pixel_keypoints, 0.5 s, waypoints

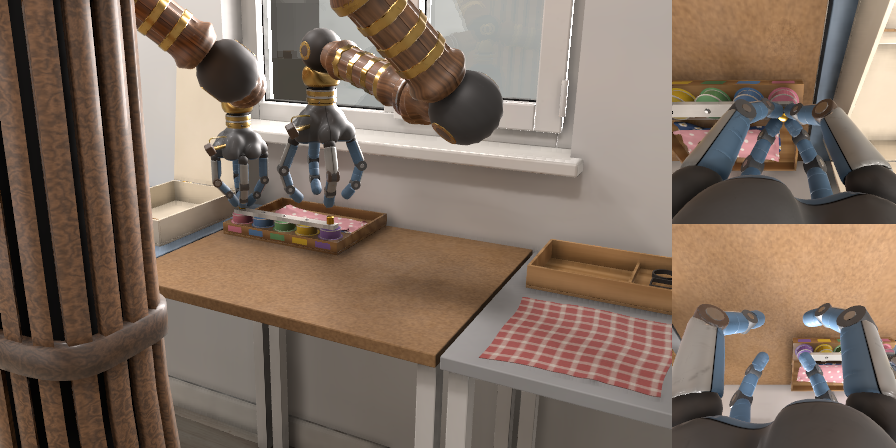R -27 -64 1460, 0 95 31, -26 -29 92, 80, tips 0 -50 179, 50 0 179, 0 50 179, -49 0 179. L -230 -59 1753, 0 95 30, -97 8 -25, 11, tips 0 14 178, 15 0 177, 1 -16 178, -15 0 178. Base. Camera 560, 0 -95 -30

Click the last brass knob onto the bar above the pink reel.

R485364500492462498480441502t500500500i500500500m500500500r500500500 L403392500401464502409464500t499492496i486500492m499512494r512499494 B500500500
